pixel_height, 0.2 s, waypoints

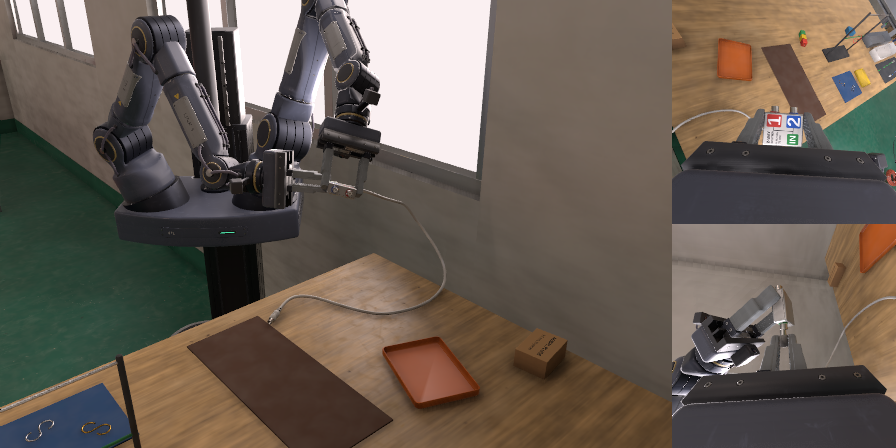R -31 402 1079, 95 0 -32, -6 98 -20, 12. L 4 386 1021, -15 70 -69, -94 -32 -12, 54. Camera 632, -1 41 91, 100 2 0

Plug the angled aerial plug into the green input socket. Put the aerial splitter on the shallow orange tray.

R323183233499504499488 L338185242503502501490
